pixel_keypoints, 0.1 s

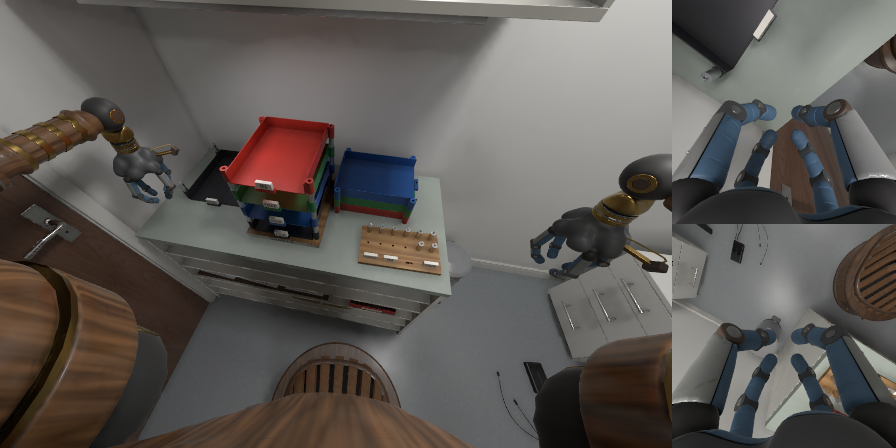R 596 104 610, 9 66 74, -89 -28 35, 38, tips 0 -29 179, 28 0 179, 0 29 179, -29 0 179. L -637 -111 812, -7 64 77, 97 21 -9, 38, tips 0 29 178, 29 0 179, 0 -29 179, -28 0 179. Base. Head 5 54. Camera 768, 0 -59 -81

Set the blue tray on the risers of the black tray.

R744509511726557509697545512i500500500m500500500r500501500 L305412481332455485320452482t500501500i501500500m500500500r500500499 B500500500
